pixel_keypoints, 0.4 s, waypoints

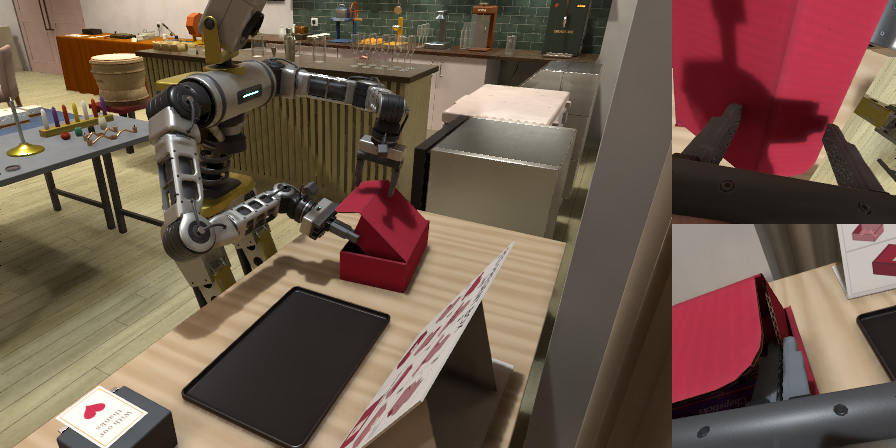R 45 30 1161, 87 45 -22, -44 47 -77, 2. L 99 -97 1244, -15 84 52, -92 -31 24, 80. Base. Camera 1445, 0 -89 -45

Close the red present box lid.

R470484506515511512509523499 L545387496516442496555461495
